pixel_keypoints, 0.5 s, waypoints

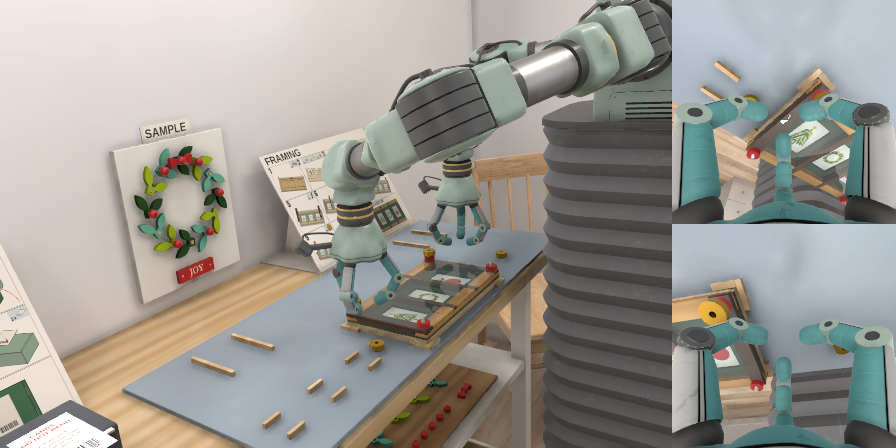R 266 40 1286, 9 95 29, 97 -16 21, 36, tips 0 -26 133, 23 13 132, -23 13 133. L 46 139 1013, 9 95 28, -59 -18 79, 36, tips 0 26 133, 23 -14 133, -22 -13 133. Base. Camera 492, -9 -95 -28

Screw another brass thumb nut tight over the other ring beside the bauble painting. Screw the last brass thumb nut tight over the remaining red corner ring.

R637443510636528498642517522t500500500i500500500m500500500 L526530478517633460548630499t500501500i500500500m500500500 B500500500
